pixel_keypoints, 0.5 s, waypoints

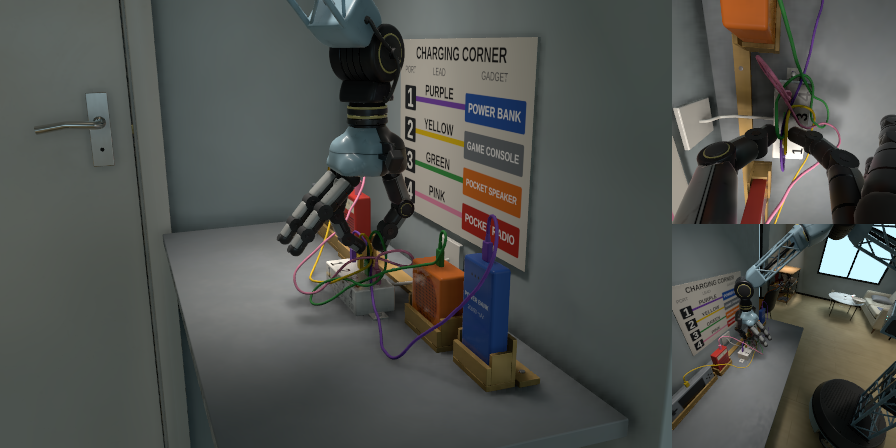R 49 24 1031, 2 97 26, -95 10 -30, 11, tips 0 -20 174, 30 122 159, 0 15 175, -30 123 158. Camera 393, -2 -96 -27

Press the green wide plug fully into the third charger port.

R530430498543543500518547497t500496502i500503498m500507503r500503498
